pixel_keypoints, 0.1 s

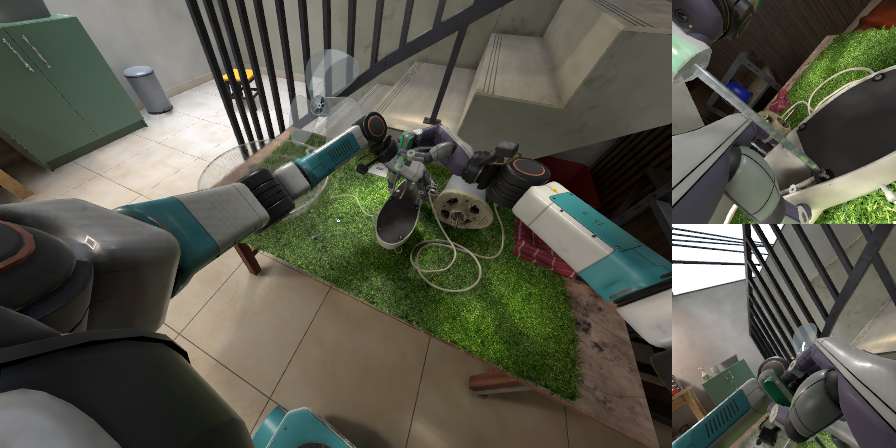R 147 -169 487, -97 4 24, 7 -91 41, 13, tips 15 32 121, 21 61 123, 5 60 123, -12 60 119, -27 59 108. L 211 -89 657, 24 55 80, -89 -21 41, 71, tips 15 -6 122, 21 -96 121, 4 -88 123, -13 -86 120, -28 -88 105. Camera 544, 0 -64 -77

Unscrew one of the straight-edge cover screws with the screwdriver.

R628383480565390507567379494t498524490i500484495m500498500r500496499 L571407502557451497584457507t503485499i500505501m500507500r500501500l500500500
